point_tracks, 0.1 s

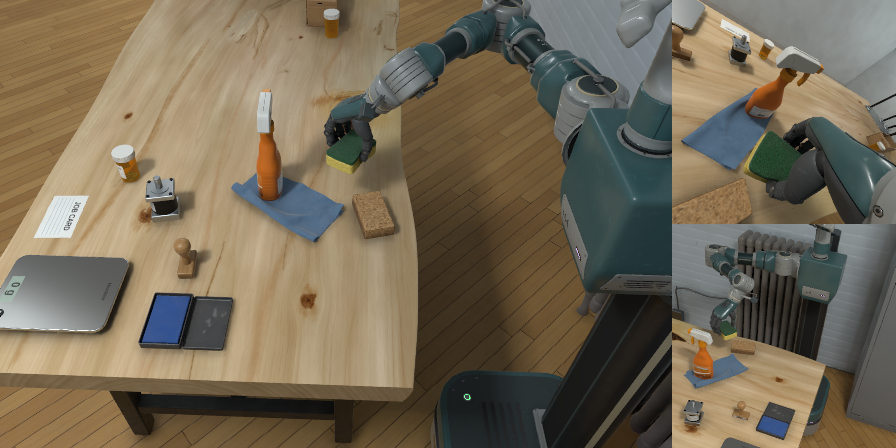R 25 -152 1146, 0 70 71, -84 -38 38, 51, tips 16 11 124, 20 77 125, 4 77 125, -13 74 122, -28 73 110. Camera 841, 0 -70 -71
0: (348.5, 97.6, 1.061)
1: (362.4, 154.1, 1.133)
2: (332.7, 142.6, 1.159)
3: (0.016, 0.011, 0.124)
4: (0.020, 0.077, 0.125)
5: (0.004, 0.077, 0.125)
6: (-0.013, 0.074, 0.122)
7: (-0.028, 0.073, 0.110)

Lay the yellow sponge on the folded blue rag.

0: (327.7, 109.6, 1.040)
1: (339.9, 165.4, 1.114)
2: (316.5, 155.6, 1.136)
3: (0.015, 0.016, 0.124)
4: (0.020, 0.075, 0.126)
5: (0.004, 0.075, 0.125)
6: (-0.013, 0.072, 0.122)
